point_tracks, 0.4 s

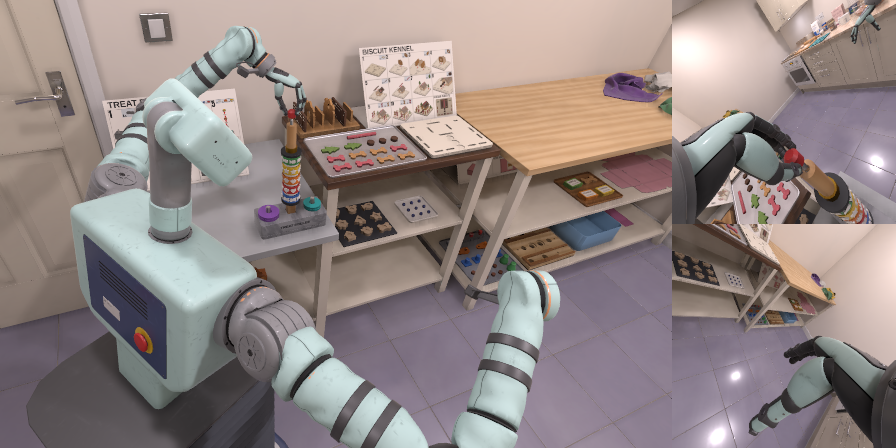R 327 190 851, -8 75 65, 62 -47 62, 81, tips 13 -10 103, 18 89 104, 3 90 105. L -115 -300 1169, 10 85 52, -99 9 4, 15, tips 12 -23 105, 20 -51 106, 5 -50 105. Base. Camera 942, 8 -75 -65
0: (527.5, 279.9, 0.772)
1: (494.4, 338.1, 0.820)
2: (514.5, 306.1, 0.882)
3: (0.013, -0.010, 0.103)
4: (0.018, 0.089, 0.104)
5: (0.003, 0.090, 0.105)
10: (284.2, 62.6, 1.107)
11: (284.8, 110.3, 1.170)
12: (298.0, 109.0, 1.168)
13: (0.012, -0.023, 0.105)
14: (0.020, -0.051, 0.106)
15: (0.005, -0.050, 0.105)
base: (0.000, 0.000, 0.000)

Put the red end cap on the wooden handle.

0: (527.5, 279.9, 0.773)
1: (494.4, 338.0, 0.820)
2: (514.5, 306.0, 0.882)
10: (284.2, 69.0, 1.117)
11: (287.7, 115.8, 1.179)
12: (295.4, 115.0, 1.178)
13: (0.013, -0.032, 0.103)
14: (0.020, -0.044, 0.104)
15: (0.005, -0.047, 0.104)
